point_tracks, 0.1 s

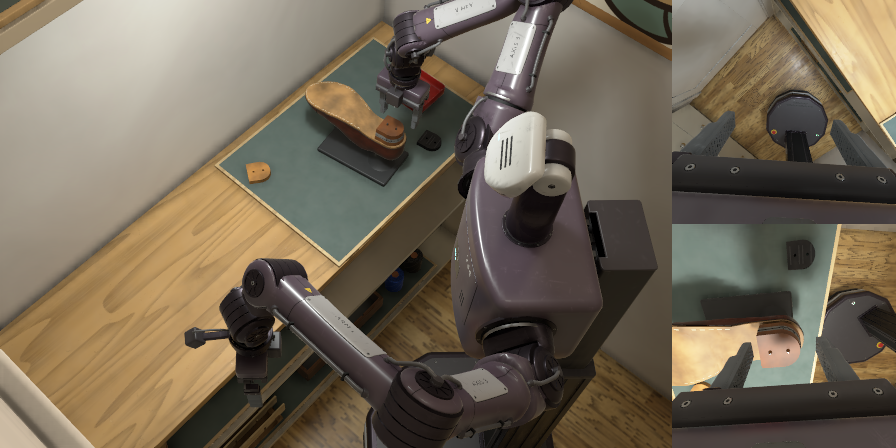R 146 -250 1881, -1 52 85, 83 48 -28, 72. L -133 243 1387, -1 53 85, -2 -85 53, 110. Base. Camera 1669, 1 -52 -85
0: (402.8, 78.7, 1.779)
1: (381.7, 105.2, 1.894)
2: (415.7, 122.8, 1.868)
10: (250.6, 337.8, 1.284)
11: (257.2, 331.2, 1.421)
12: (254.9, 403.8, 1.352)
base: (0.000, 0.000, 0.000)

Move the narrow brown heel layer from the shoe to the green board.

0: (396.5, 83.4, 1.776)
1: (375.6, 109.7, 1.891)
2: (409.6, 127.4, 1.865)
10: (251.1, 337.8, 1.284)
11: (257.5, 331.2, 1.420)
12: (255.2, 403.7, 1.352)
